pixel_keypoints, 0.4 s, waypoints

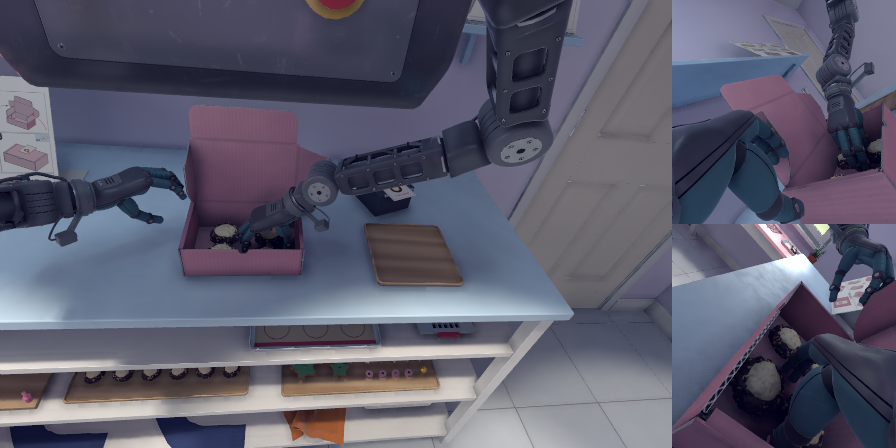R -160 50 856, -16 63 76, -98 -2 -19, 76, tips 14 2 125, 23 96 126, 6 90 125, -10 40 62. L -345 -37 760, 39 34 86, -66 75 -1, 53, tips 14 -13 125, 21 -81 125, 4 -80 125, -12 -81 121. Base. Camera 624, 13 -76 -64

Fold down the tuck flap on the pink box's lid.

R432486507453535507410535507t501500500i500498500m500503500r500501498 L278432500318493500343450500t500500500i500500500m499499500r500499500 B500500500
